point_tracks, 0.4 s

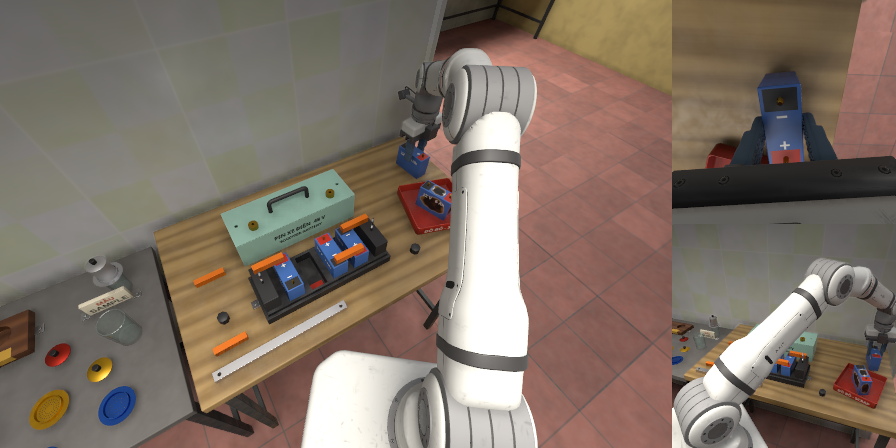R 230 -207 912, 0 60 80, 80 -48 36, 39. Base. Head 8 53. Camera 1410, 0 -61 -79
0: (422.5, 116.5, 0.816)
1: (406.2, 156.4, 0.901)
2: (420.3, 148.4, 0.923)
base: (0.000, 0.000, 0.000)
head: (0.141, 0.917)

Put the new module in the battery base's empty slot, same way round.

0: (423.2, 112.9, 0.808)
1: (411.5, 150.9, 0.900)
2: (416.3, 148.1, 0.907)
head: (0.139, 0.916)
